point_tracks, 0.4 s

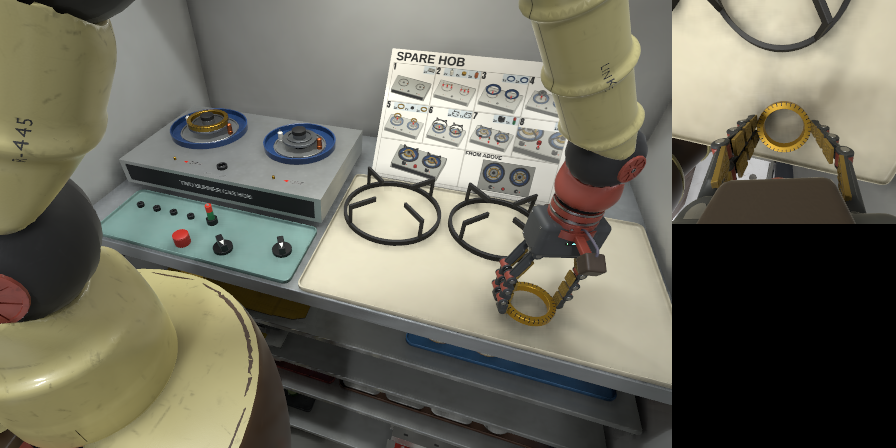R 323 123 662, 0 75 66, 100 2 -2, 83. Base. Camera 1381, -1 -75 -66
0: (555.7, 245.1, 0.583)
1: (498.2, 296.0, 0.663)
2: (560.6, 297.6, 0.661)
base: (0.000, 0.000, 0.000)

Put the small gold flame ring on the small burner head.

0: (542.6, 224.8, 0.582)
1: (489.8, 278.3, 0.663)
2: (546.2, 278.8, 0.661)
